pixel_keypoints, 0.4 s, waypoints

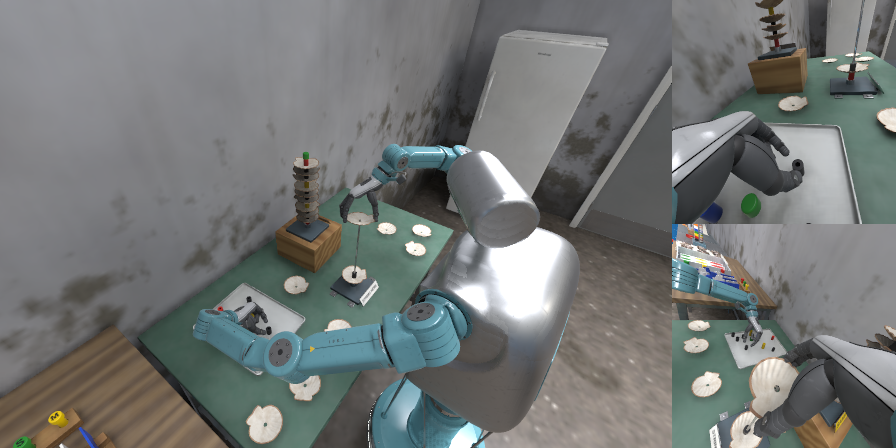R 79 -19 998, -2 94 34, -100 -1 -4, 84, tips 15 -3 124, 24 97 126, 7 95 125. L -237 334 1002, 47 69 55, 3 61 -79, 16, tips 15 -26 124, 15 -69 126, 6 -44 74. Base. Camera 930, 4 -79 -61

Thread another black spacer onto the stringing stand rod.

R524455530535507528508507529t501512502i499491501m500498500 L408625513430660517432650509t500495500i500506500m500500500
